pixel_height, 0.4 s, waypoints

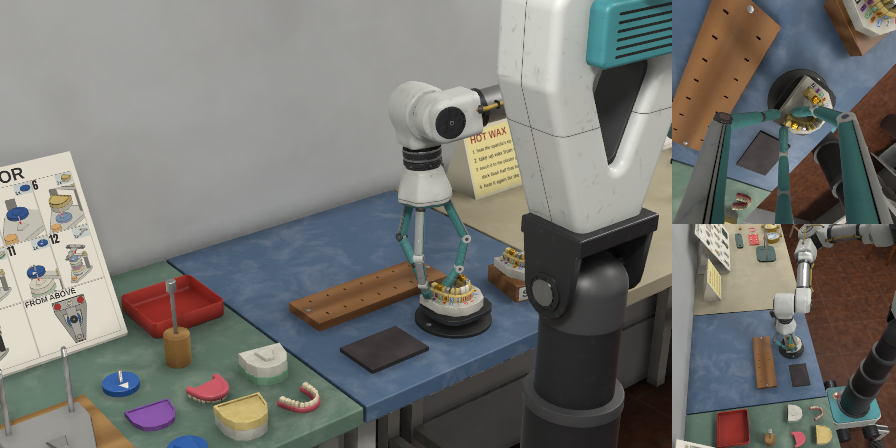R 144 812 1525, 8 99 -8, 67 -12 -74, 24, tips 0 -13 198, 18 10 199, -19 10 199. Base. Camera 869, 0 42 91, 100 1 0

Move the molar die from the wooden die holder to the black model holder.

R430286056500500500504t500492502i499500500m501500501 B500500500
